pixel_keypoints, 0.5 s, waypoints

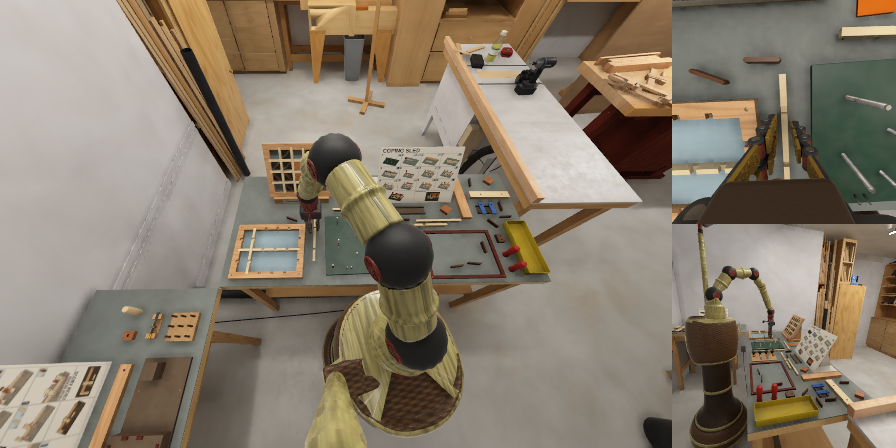R -110 20 1108, 0 49 87, 100 -1 1, 21. Base. Camera 1884, 0 -50 -87

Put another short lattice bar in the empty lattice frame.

R476491524 B500500500
